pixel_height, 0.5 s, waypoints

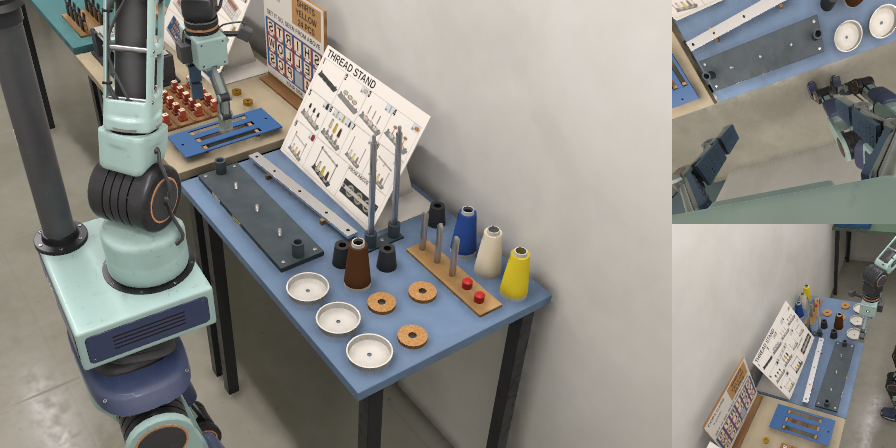R -251 821 1411, 0 100 0, 49 0 -87, 138. Base. Camera 1151, 0 62 79, 100 0 0

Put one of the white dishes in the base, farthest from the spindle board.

R228143280500509500468 B500500500
